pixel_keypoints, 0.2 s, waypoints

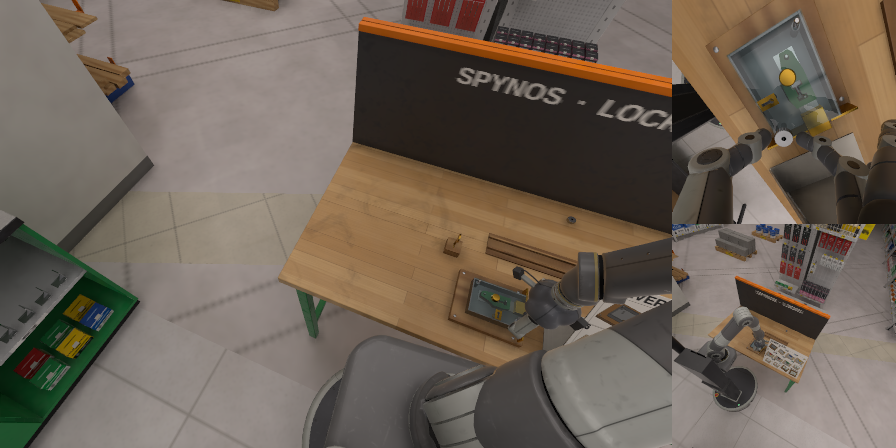R 474 243 802, 0 54 84, 80 -50 32, 32, tips 0 -29 176, 30 123 159, 0 26 178, -30 122 160. Base. Head 17 58. Camera 1735, 0 -54 -84

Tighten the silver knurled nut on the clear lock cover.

R712619500684654497686631503t500500500i500501499m500500500r500503497
